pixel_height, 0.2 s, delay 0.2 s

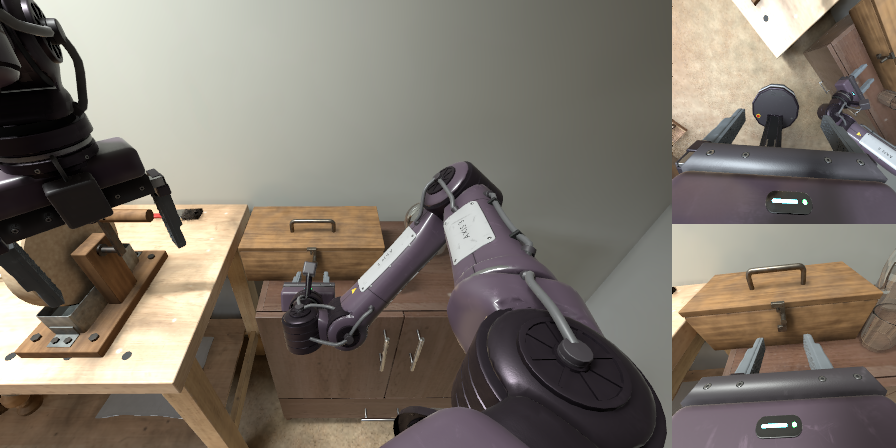R -57 538 478, 0 39 92, 100 0 0, 55. L -235 226 223, 0 100 0, 70 0 71, 110. Camera 666, 0 61 79, 100 0 0

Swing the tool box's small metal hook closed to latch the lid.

R312279139496500500500 L121260440500500500500
